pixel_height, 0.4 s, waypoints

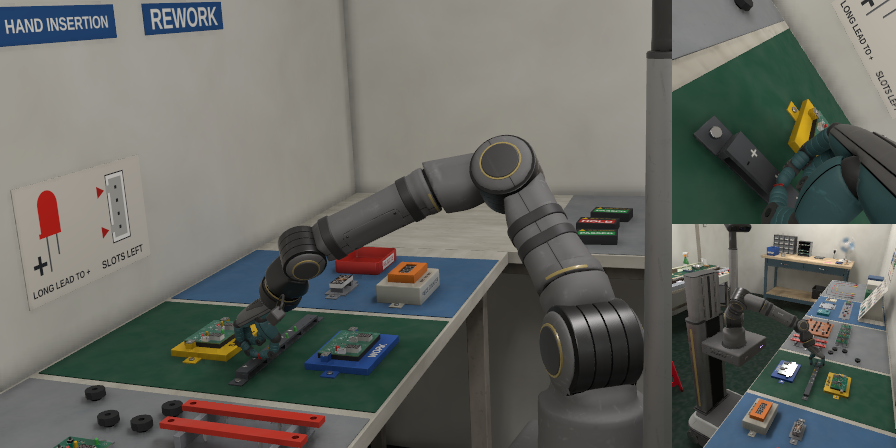R -155 514 1299, 8 99 15, -86 -1 51, 0, tips 15 31 90, 16 45 91, 6 36 58. Camera 527, -2 23 97, 100 7 0

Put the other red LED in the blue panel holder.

R260351024500499500500t500501500i500498499m500500501
